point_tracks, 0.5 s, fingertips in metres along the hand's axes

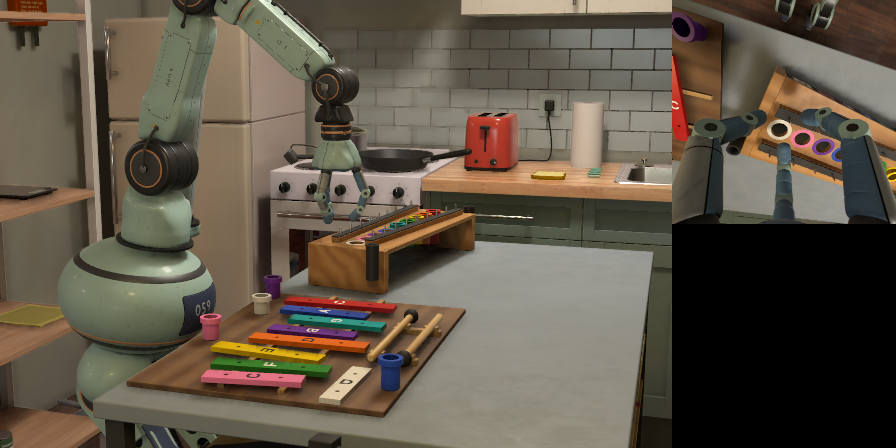R 3 -19 1945, 1 98 19, 55 -17 82, 46, tips 0 -31 146, 27 15 147, -26 15 146. Base. Camera 483, -1 -98 -19
0: (335.5, 152.7, 1.921)
1: (327.0, 216.0, 1.918)
2: (345.3, 210.6, 1.971)
3 thumb: (0.000, -0.031, 0.146)
4 index: (0.027, 0.015, 0.147)
5 middle: (-0.026, 0.015, 0.146)
base: (0.000, 0.000, 0.000)

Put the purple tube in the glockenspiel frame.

0: (292.0, 170.7, 1.833)
1: (282.2, 237.0, 1.829)
2: (303.8, 231.1, 1.882)
3 thumb: (0.000, -0.030, 0.146)
